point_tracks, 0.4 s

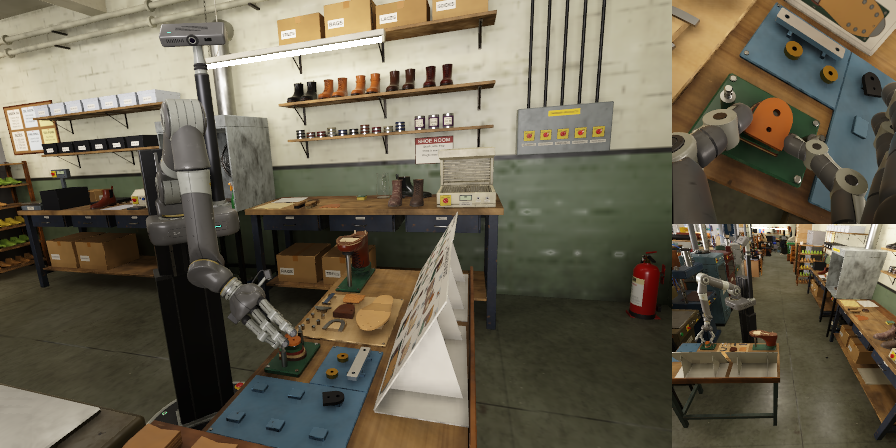R -130 289 1004, 79 61 -5, 1 -9 -100, 116, tips 0 -42 175, 30 97 175, 0 97 175, -30 10 174. Base. Camera 1367, -7 -98 -21
0: (250.9, 304.0, 1.010)
1: (289.1, 327.2, 1.072)
2: (282.8, 337.1, 0.936)
3: (0.000, -0.042, 0.175)
4: (0.030, 0.097, 0.175)
5: (0.000, 0.097, 0.175)
6: (-0.030, 0.010, 0.174)
base: (0.000, 0.000, 0.000)

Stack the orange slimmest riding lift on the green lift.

0: (251.2, 307.3, 1.012)
1: (289.0, 330.8, 1.067)
2: (283.4, 340.1, 0.946)
3: (0.000, -0.038, 0.174)
6: (-0.030, 0.004, 0.172)
base: (0.000, 0.000, -0.001)
